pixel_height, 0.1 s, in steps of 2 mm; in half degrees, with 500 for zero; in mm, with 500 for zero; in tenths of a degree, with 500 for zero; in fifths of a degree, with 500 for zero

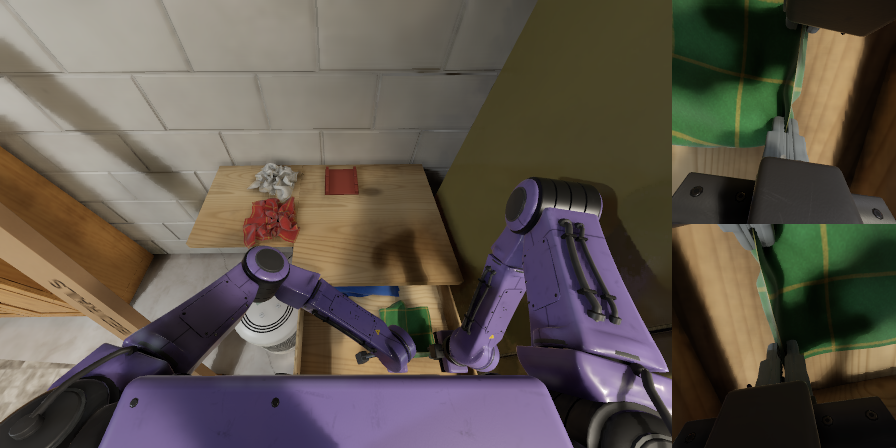R 296 776 78, -5 100 6, 0 -6 100, 8. L 181 774 77, 24 97 4, 0 5 -100, 3. Base. Head 0 54. Camera 1529, 0 81 58, 100 0 0

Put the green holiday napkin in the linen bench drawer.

R433352376500500499532 L395352377500500500515 B500500500 E500499
